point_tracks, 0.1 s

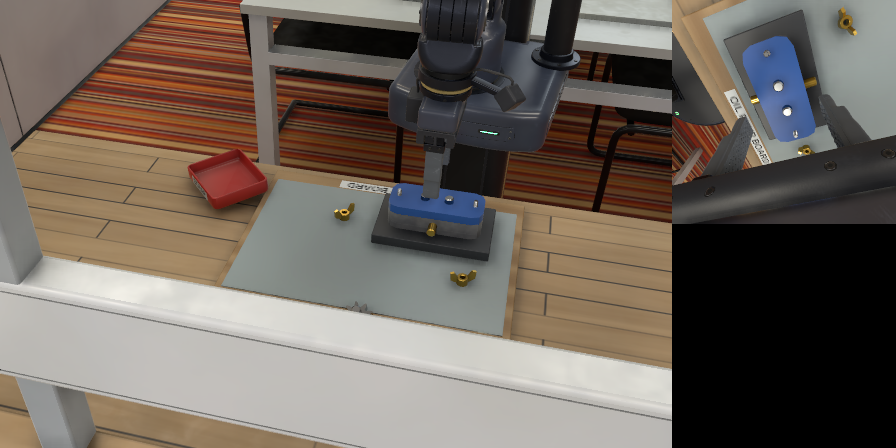R 134 -69 1038, -1 79 62, -27 59 -76, 72. Camera 1544, 0 -78 -62
0: (444.6, 89.8, 0.964)
1: (441.6, 152.5, 1.072)
2: (429.8, 190.0, 1.003)

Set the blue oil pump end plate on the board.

0: (446.7, 95.4, 0.968)
1: (443.5, 157.2, 1.077)
2: (433.6, 195.2, 1.007)
